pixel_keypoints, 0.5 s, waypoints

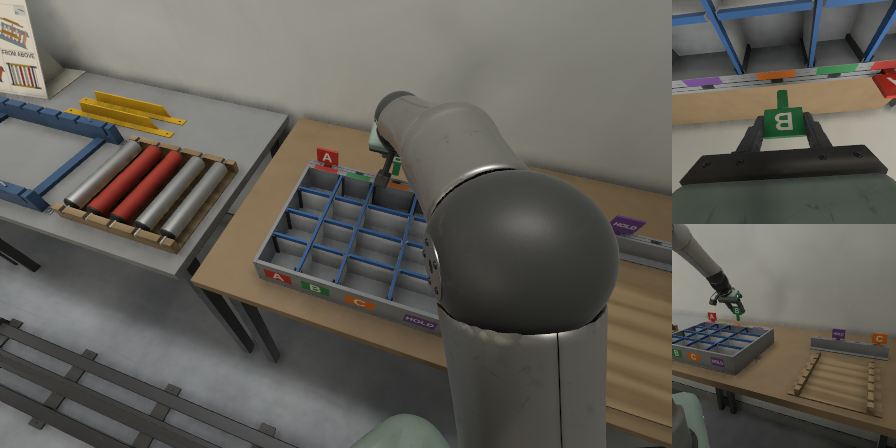R 141 -153 725, 19 6 98, -94 -26 20, 53. Base. Camera 635, 0 -60 -80

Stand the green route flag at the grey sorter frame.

R520366533540396529513386526 B500500500
